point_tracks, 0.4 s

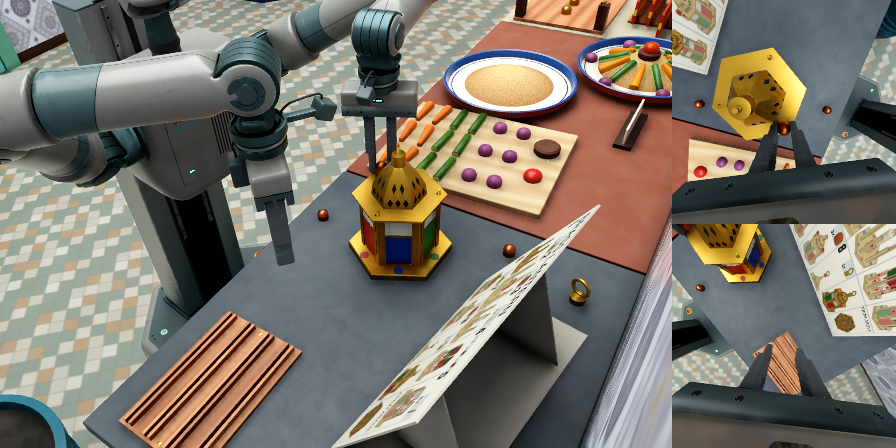R -77 27 805, 8 74 67, 23 64 -73, 42. L 86 -112 1072, 8 73 67, -98 -5 17, 22. Base. Camera 794, -8 -74 -67
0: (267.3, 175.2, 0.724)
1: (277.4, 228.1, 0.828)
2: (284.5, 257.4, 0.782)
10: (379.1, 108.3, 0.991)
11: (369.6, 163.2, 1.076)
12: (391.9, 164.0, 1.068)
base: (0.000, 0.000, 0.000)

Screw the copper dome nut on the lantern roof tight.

0: (267.2, 175.4, 0.724)
1: (277.1, 228.4, 0.828)
2: (284.2, 257.7, 0.782)
10: (379.3, 108.6, 0.992)
11: (366.9, 168.5, 1.065)
12: (394.2, 159.8, 1.079)
